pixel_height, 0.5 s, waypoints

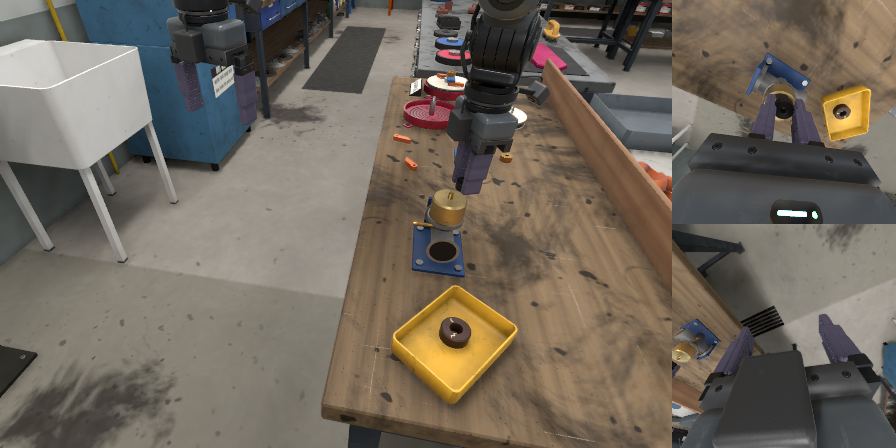R -175 234 570, 0 100 0, -90 0 43, 94. L 214 328 518, 0 100 -1, 17 -1 -99, 26. Base. Camera 483, 1 63 78, 100 -1 0

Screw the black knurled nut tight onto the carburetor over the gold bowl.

R220107249500500500500 L453179155501498501474 B500500500
